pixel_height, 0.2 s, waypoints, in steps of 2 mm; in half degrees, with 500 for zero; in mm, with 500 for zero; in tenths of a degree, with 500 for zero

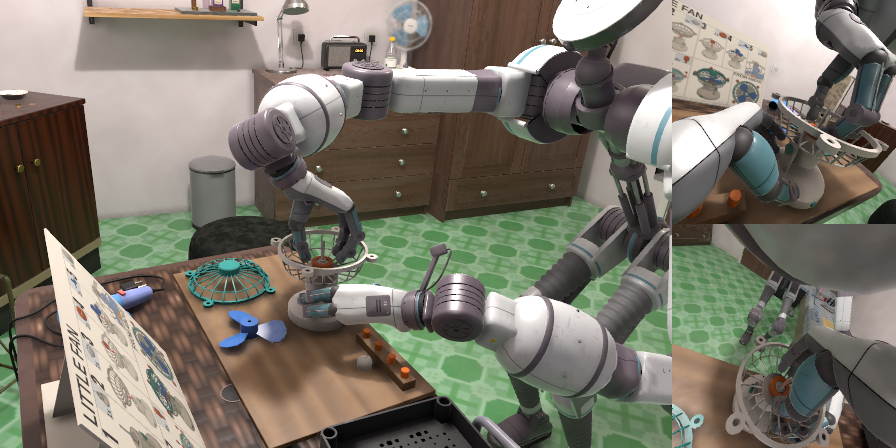R 1 472 940, 0 100 0, 96 0 28, 43, tips 21 26 153, 33 90 155, 9 90 155. L 22 560 901, -42 54 73, 90 17 40, 71, tips 19 -11 154, 30 -112 155, 8 -92 154. Base. Camera 1338, 2 40 91, 100 -5 0

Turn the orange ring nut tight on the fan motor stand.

R321251432500500500499t501502500i500498500m500499500 L330304387500500499499t500500500i500500500m499500500 B500500500
